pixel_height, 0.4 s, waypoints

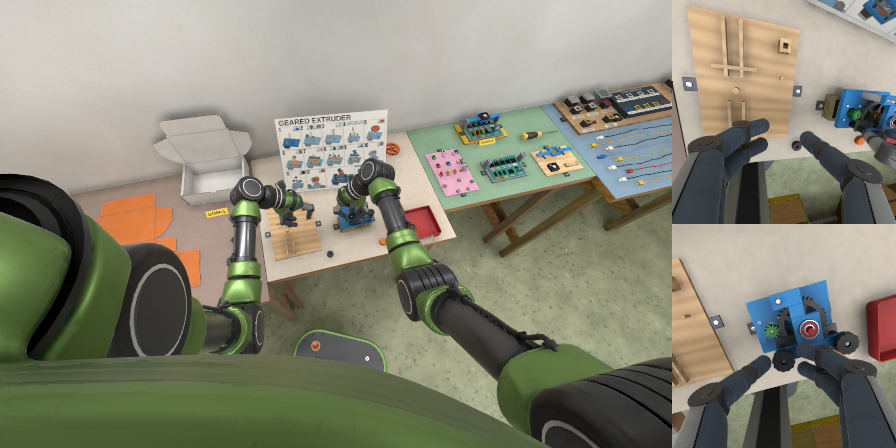R 53 845 457, 5 100 0, 100 -5 7, 27, tips 0 -23 145, 12 22 146, -12 22 147. L -118 828 435, 24 97 6, 94 -24 24, 33, tips 0 26 146, 12 -24 146, -12 -25 146. Base. Head 13 63. Camera 964, 0 89 45, 100 0 0

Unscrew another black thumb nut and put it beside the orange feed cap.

R351214118501615501499t500501500i500500500m500500500 L300218137t500500500i500501500m500501500 B500500500
